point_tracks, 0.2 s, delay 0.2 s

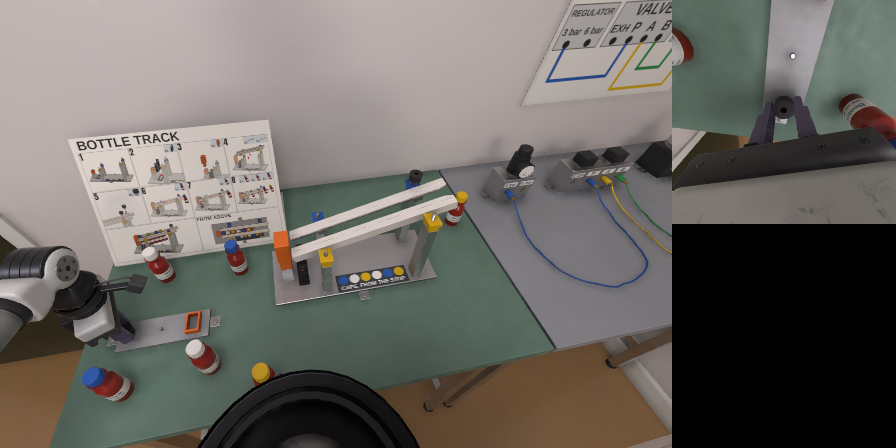R -422 212 601, 0 66 76, 56 63 -54, 26. Base. Camera 626, 0 -66 -75
0: (86.2, 301.7, 0.510)
1: (121.6, 319.9, 0.614)
2: (125.6, 339.0, 0.588)
base: (0.000, 0.000, 0.000)

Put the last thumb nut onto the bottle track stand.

0: (85.2, 298.3, 0.504)
1: (121.6, 319.7, 0.604)
2: (124.8, 334.0, 0.585)
